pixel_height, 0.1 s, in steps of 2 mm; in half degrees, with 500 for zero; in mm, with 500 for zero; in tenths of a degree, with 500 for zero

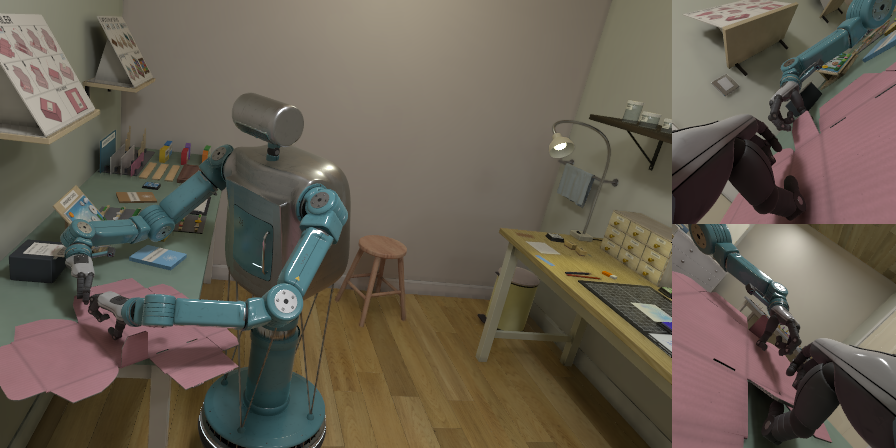R -527 743 1165, 21 87 -44, 37 -49 -79, 26, tips 16 18 106, 16 75 107, 6 44 74. L -457 743 1093, -45 87 21, 79 50 -37, 26, tips 16 -19 107, 16 -75 108, 6 -44 75. Base. Camera 1570, 5 34 94, 99 -16 0

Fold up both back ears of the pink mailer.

R085309408500500500499t500500500i500500500 L100328408500500500499t500500500i500500499m500500499 B500500500
